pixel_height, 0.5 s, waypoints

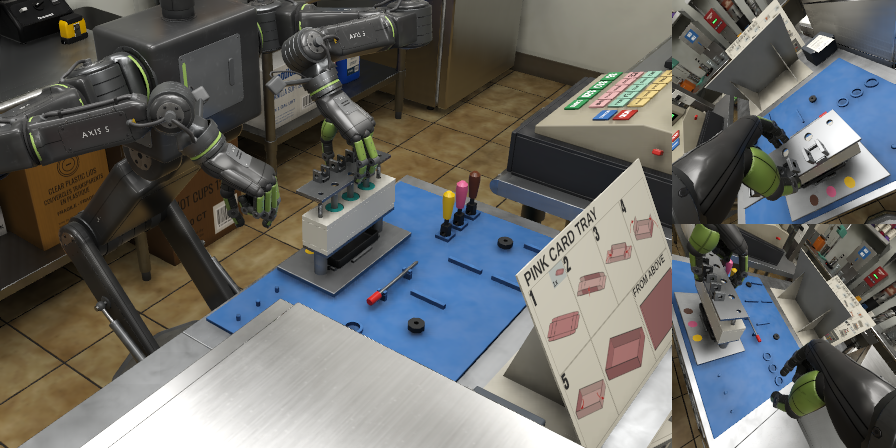R -126 688 1067, 0 100 0, 100 0 -5, 15, tips 15 26 124, 15 68 125, 6 44 74, -10 40 66, -22 39 60. L 21 715 1275, 0 100 0, -79 0 61, 52, tips 15 -13 125, 23 -79 125, 6 -79 125, -10 -43 56, -22 -42 51. Base. Camera 908, 0 55 84, 100 0 0

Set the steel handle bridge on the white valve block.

R252218220500500500499t500500500i500500500m500500500r500501499l501500499 L345170191500500500485t503463490i498520496m500519495r500501500l500500500 B500500500
